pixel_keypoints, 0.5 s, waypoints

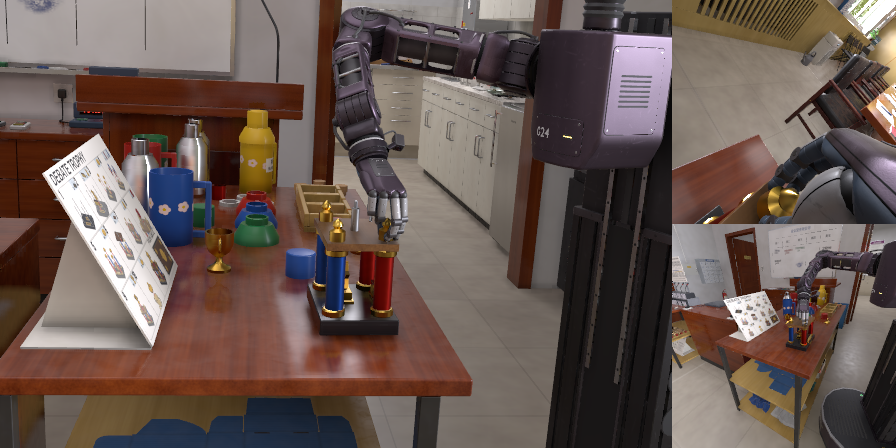R 82 12 1311, -6 97 24, 45 23 -86, 17, tips 12 24 104, 20 53 105, 4 55 105, -8 34 52, -17 33 46. Base. Camera 1245, 5 -97 -23

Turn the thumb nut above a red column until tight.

R555400499549507495552513503t502521493i499490497m500491497r500500497l500500497 B500500500
